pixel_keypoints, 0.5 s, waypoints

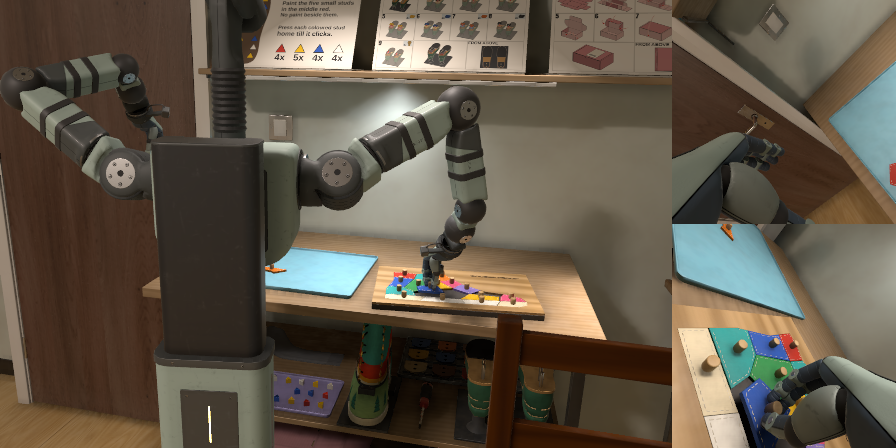R 242 151 1502, -4 96 28, -25 -28 92, 7, tips 13 29 105, 20 49 105, 6 48 106, -9 35 53. L -482 -182 1579, -2 97 26, -6 26 -96, 81, tips 13 10 103, 18 -89 104, 3 -89 105, -11 -90 102. Base. Camera 1364, 2 -96 -26

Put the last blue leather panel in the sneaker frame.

R598522501595591503592587498t501503499i499498500m500498499r500500500 L316328500 B500500500
